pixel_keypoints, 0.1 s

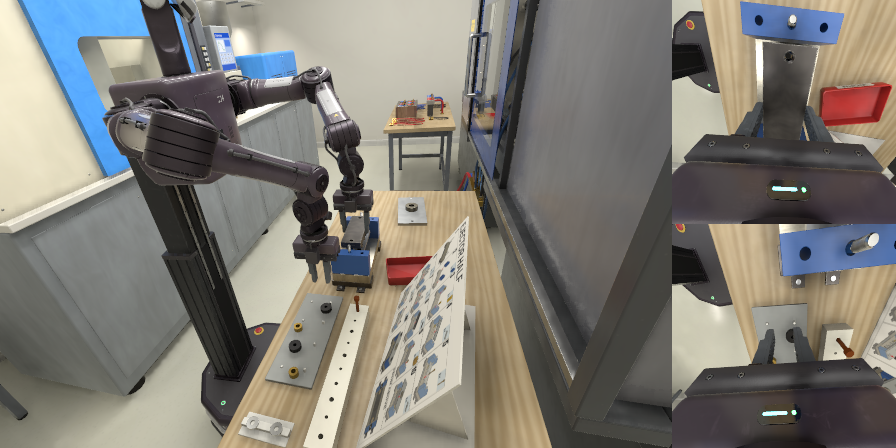R -39 144 846, 10 87 48, 96 3 -27, 26. L 60 13 962, 10 87 49, 96 3 -27, 58. Base. Camera 624, -10 -87 -49

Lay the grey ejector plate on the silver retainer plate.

R479522500476577500493579500 L516451501529506503507504500 B500500500
